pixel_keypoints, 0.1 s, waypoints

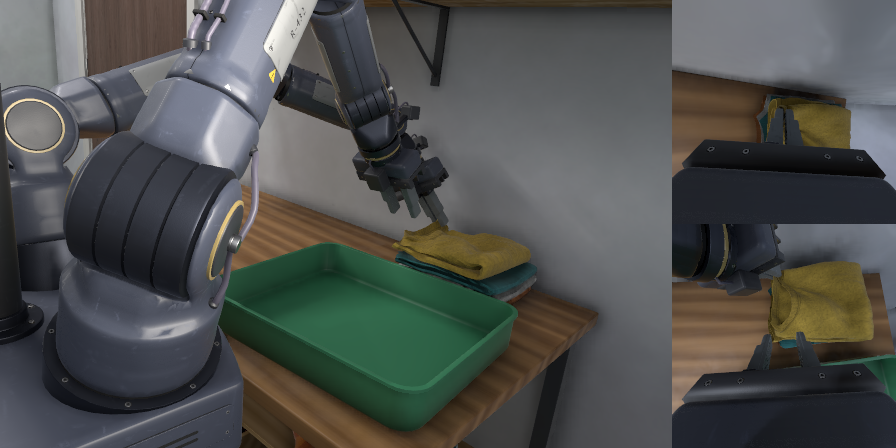R 121 -29 946, 36 71 61, 73 20 -66, 35. L 210 -8 1071, 52 83 21, 67 -24 -70, 2. Base. Camera 392, 8 -95 -30

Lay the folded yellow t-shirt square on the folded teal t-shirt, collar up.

R546395499 L563419519601489509595493505 B500500500
